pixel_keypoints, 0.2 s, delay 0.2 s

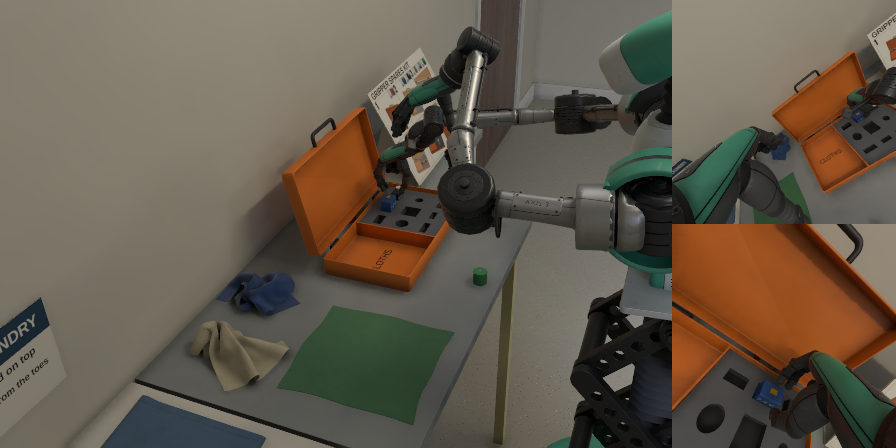R 150 -96 1982, 6 86 51, -88 -20 43, 33, tips 15 23 124, 24 71 125, 6 71 125, -10 40 66, -21 39 59. L 189 -191 1571, 6 85 52, 91 17 -38, 96, tips 15 12 123, 21 -106 124, 4 -106 125, -13 -107 122, -28 -104 102. Base. Camera 1838, -6 -86 -51

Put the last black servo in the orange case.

R572380495581448491564438499t500499500i500501500m500499500r499500500l500500500 L590279500
